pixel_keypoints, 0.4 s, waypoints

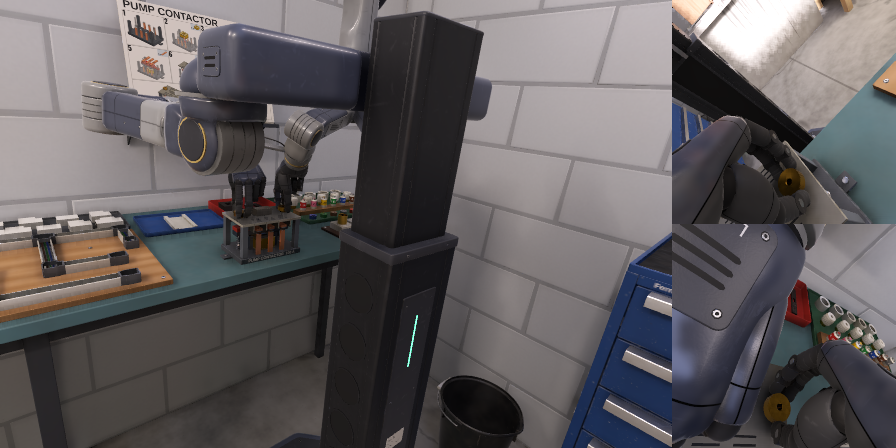R -138 -49 985, -9 94 32, -31 -33 89, 22, tips 8 28 124, 26 64 125, 7 66 125, -10 43 56, -22 42 51. L -232 -32 907, -9 95 31, -44 -31 84, 22, tips 23 -28 124, 24 -66 126, 5 -63 125, -10 -43 56, -22 -42 51. Base. Camera 390, 9 -95 -31

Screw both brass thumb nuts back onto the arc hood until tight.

R449403500449475493446467507t504492501i499509500m500508500r500498506l500500503 L404405499400474506406485492t494507500i500494500m500488500r500502506l501503503 B500500500
